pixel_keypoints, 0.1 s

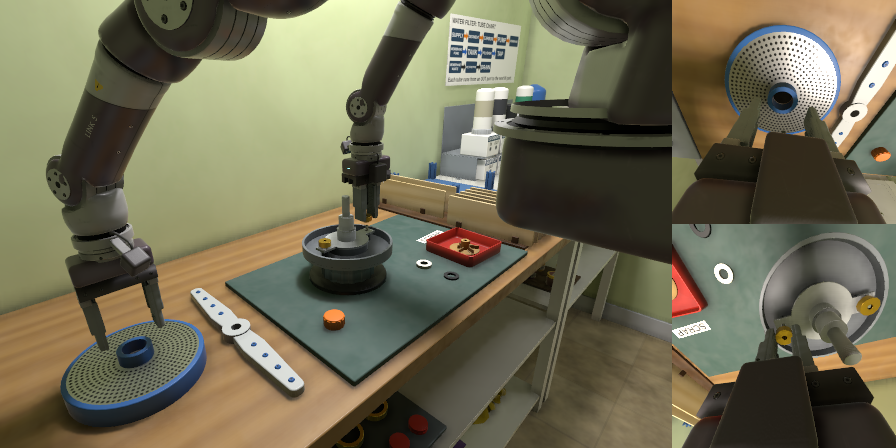R 66 -24 797, 3 93 37, -81 24 -54, 23. L -300 151 532, 5 93 35, 76 -26 60, 64. Base. Camera 1266, -3 -93 -36

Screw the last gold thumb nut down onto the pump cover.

R529401501535480497524485504 L274552504325644505263683503 B500500500
